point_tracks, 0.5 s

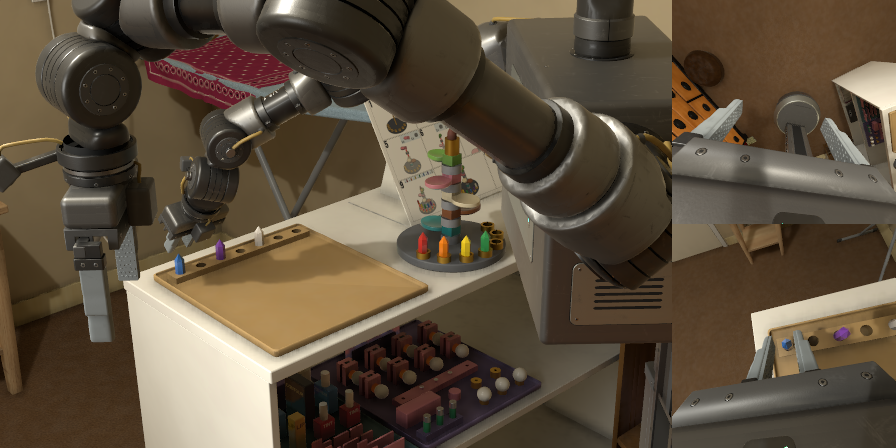R -285 33 1993, -38 51 77, 77 -28 57, 27. L -205 67 1021, 3 91 40, 2 -40 91, 110. Camera 1688, -3 -91 -40
0: (197.1, 206.6, 1.901)
1: (166.9, 245.2, 1.980)
2: (189.2, 237.6, 2.007)
10: (99.5, 175.1, 0.973)
11: (128.2, 264.7, 1.080)
12: (99.6, 329.8, 0.962)

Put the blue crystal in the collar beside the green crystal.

0: (198.3, 219.5, 1.912)
1: (168.1, 257.2, 1.990)
2: (190.2, 249.6, 2.017)
10: (99.4, 175.3, 0.972)
11: (128.1, 264.8, 1.080)
12: (99.7, 329.9, 0.961)
